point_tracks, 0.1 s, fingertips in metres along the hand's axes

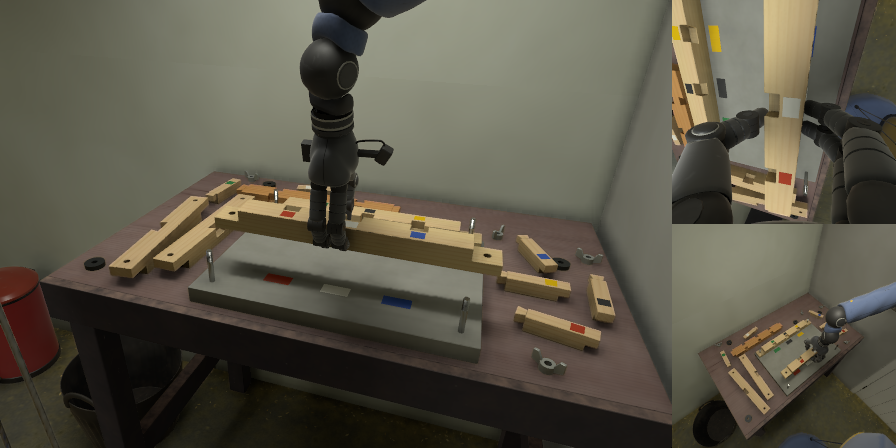R 6 3 768, 6 78 63, -28 61 -74, 41, tips 0 -30 175, 15 33 178, -15 33 178. Base. Camera 499, 3 -89 -45
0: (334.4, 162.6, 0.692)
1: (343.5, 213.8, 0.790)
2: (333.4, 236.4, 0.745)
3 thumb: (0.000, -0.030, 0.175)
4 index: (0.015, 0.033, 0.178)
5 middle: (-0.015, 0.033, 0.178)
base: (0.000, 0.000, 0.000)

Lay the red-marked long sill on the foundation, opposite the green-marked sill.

0: (318.7, 170.4, 0.668)
1: (329.1, 225.3, 0.759)
2: (320.6, 243.3, 0.725)
3 thumb: (0.000, -0.003, 0.165)
4 index: (0.015, 0.009, 0.170)
5 middle: (-0.015, 0.008, 0.171)
